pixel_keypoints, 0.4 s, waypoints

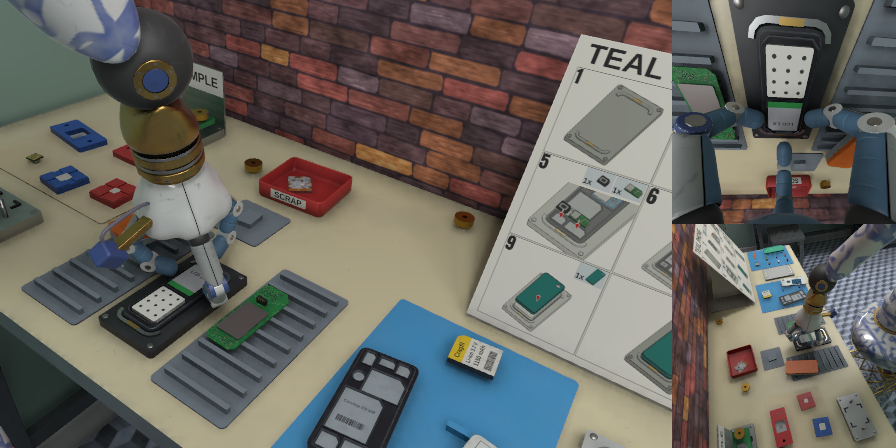R -145 52 599, 1 71 71, -50 -61 61, 44, tips 0 -32 132, 28 17 133, -22 13 131. Base. Camera 407, 7 -82 -57

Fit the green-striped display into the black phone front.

R340427488375586488359531488t500502501i499499500m496502501 B500500500
